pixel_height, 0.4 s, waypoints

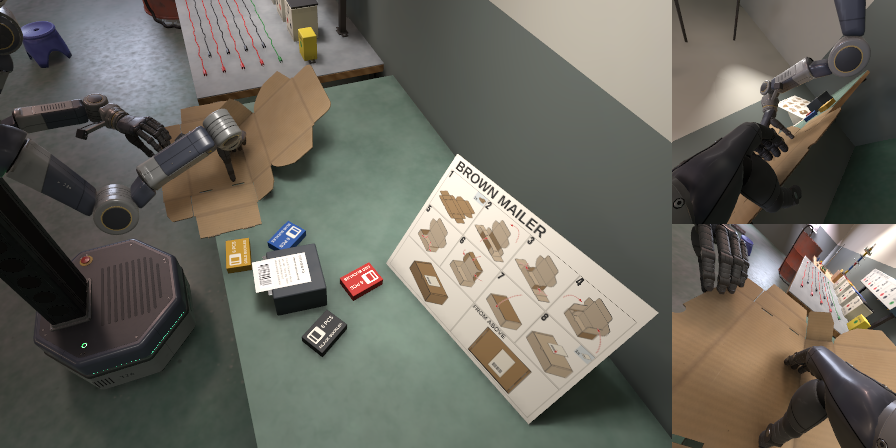R -297 824 910, 1 100 2, -21 -2 98, 96, tips 15 -11 123, 21 104 125, 5 105 123, -12 105 122, -28 103 103. L -516 826 955, 62 70 -36, -60 72 35, 52, tips 15 -13 124, 21 -80 125, 4 -81 125, -12 -81 122, -27 -83 109. Base. Camera 838, 0 77 64, 100 0 0

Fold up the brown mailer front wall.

R231165002496500501500t500500500i500500500m498500504l500500500 L167153012500500500501t499500500i500500500m500500501r500501500l500500500 B500500500
